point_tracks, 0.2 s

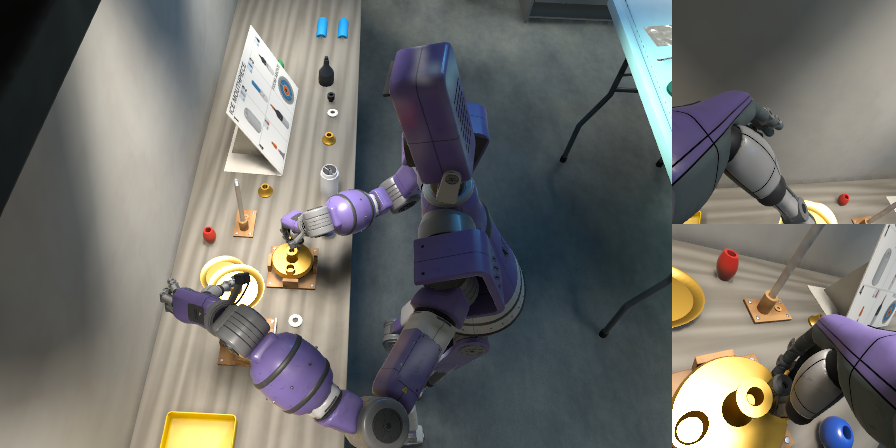R -121 50 1758, -1 60 80, -60 -65 47, 19, tips 15 28 124, 24 63 126, 6 62 125, -10 41 57. L -265 119 1206, -3 -24 97, 100 -1 3, 96, tips 15 12 123, 21 -106 124, 4 -106 125, -13 -107 122. Base. Camera 1522, 2 -59 -81
0: (290.9, 215.1, 1.661)
1: (296.6, 245.1, 1.748)
2: (288.9, 236.1, 1.767)
3: (0.015, 0.028, 0.124)
4: (0.024, 0.063, 0.126)
5: (0.006, 0.062, 0.125)
6: (-0.010, 0.041, 0.057)
10: (187.7, 306.1, 1.090)
11: (229.7, 283.2, 1.208)
12: (170.3, 284.1, 1.204)
13: (0.015, 0.012, 0.123)
14: (0.021, -0.106, 0.124)
15: (0.004, -0.106, 0.125)
16: (-0.013, -0.107, 0.122)
base: (0.000, 0.000, 0.000)

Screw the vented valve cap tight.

0: (290.8, 215.3, 1.661)
1: (295.1, 243.6, 1.752)
2: (290.3, 238.0, 1.763)
3: (0.015, 0.032, 0.123)
4: (0.023, 0.061, 0.125)
5: (0.006, 0.060, 0.124)
6: (-0.011, 0.041, 0.057)
10: (187.7, 306.2, 1.089)
11: (229.7, 283.3, 1.208)
12: (170.3, 284.2, 1.204)
